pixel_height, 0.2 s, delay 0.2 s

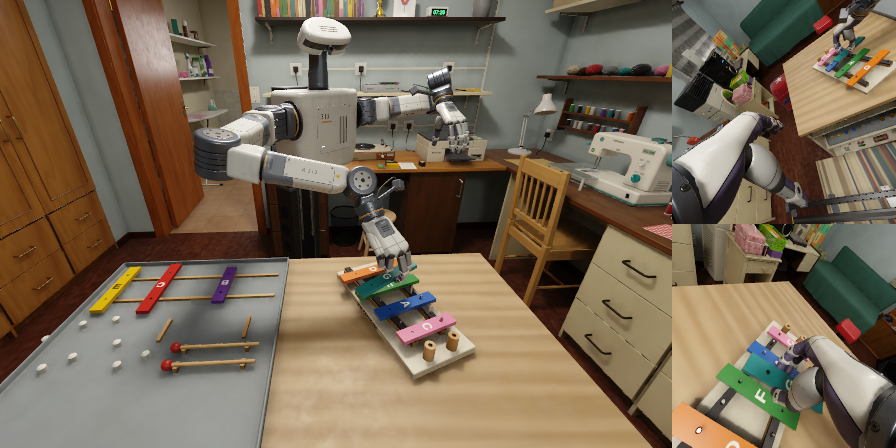R 135 424 589, 9 99 7, 50 1 -87, 26, tips 15 26 124, 24 66 125, 6 67 125, -10 42 56, -22 42 51. L 360 224 1016, 0 100 0, -26 0 96, 96, tips 15 12 123, 21 -106 124, 4 -106 125, -13 -107 122, -28 -104 102. Base. Camera 533, 0 45 89, 100 1 0

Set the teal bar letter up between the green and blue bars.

R403281081501515499485t501512497i499495499m500495498r500500500l501500500 L443145309 B500500500
